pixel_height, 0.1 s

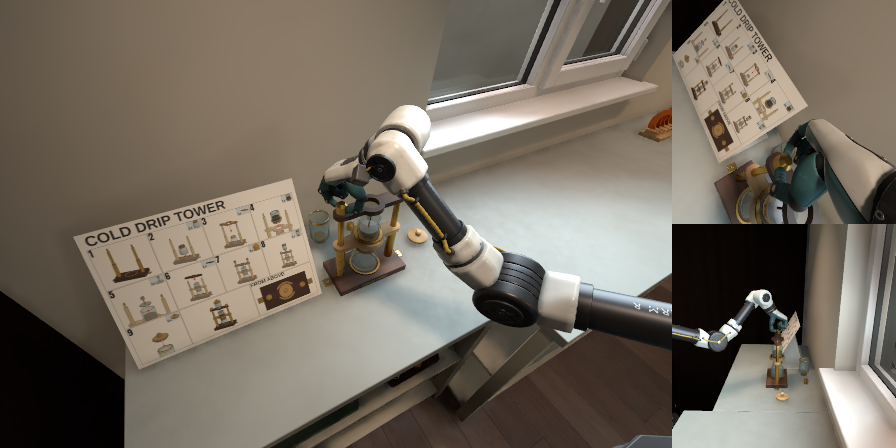R 16 420 483, 2 100 0, -84 1 55, 10, tips 19 29 108, 18 64 109, 6 45 70, -10 42 62, -22 41 56. Base. Camera 662, 1 69 72, 100 -1 0

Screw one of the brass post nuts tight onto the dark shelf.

R341209241500500500504t501497499i499505500m500500500r500500500l501500499 B500500500
